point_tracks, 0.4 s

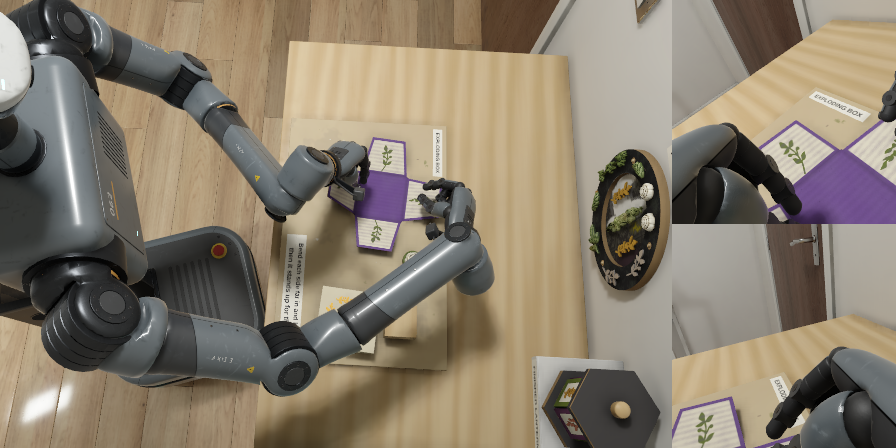R 183 -60 1183, -54 -25 80, 62 -76 17, 0, tips 16 35 124, 24 56 125, 6 44 75, -13 40 67. L 44 -85 1188, 20 45 87, -38 85 -36, 0, tips 17 -36 123, 24 -56 125, 6 -44 75, -13 -40 66. Base. Camera 1181, 1 -29 -96
0: (470.2, 206.7, 1.087)
1: (423.9, 196.5, 1.181)
2: (429.8, 189.0, 1.185)
3: (0.016, 0.035, 0.124)
4: (0.024, 0.056, 0.125)
5: (0.006, 0.044, 0.075)
6: (-0.013, 0.040, 0.067)
10: (345.8, 146.9, 1.084)
11: (355.0, 184.9, 1.185)
12: (358.7, 176.6, 1.192)
13: (0.017, -0.036, 0.123)
14: (0.024, -0.056, 0.125)
15: (0.006, -0.044, 0.075)
16: (-0.013, -0.040, 0.066)
base: (0.000, 0.000, 0.000)

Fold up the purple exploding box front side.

0: (469.8, 206.2, 1.087)
1: (423.6, 196.2, 1.181)
2: (429.5, 188.6, 1.185)
3: (0.016, 0.036, 0.124)
4: (0.024, 0.057, 0.125)
10: (348.7, 156.0, 1.123)
11: (357.4, 192.2, 1.223)
12: (361.1, 184.0, 1.230)
13: (0.016, -0.036, 0.124)
14: (0.024, -0.057, 0.125)
16: (-0.013, -0.041, 0.067)
base: (0.000, 0.000, 0.001)
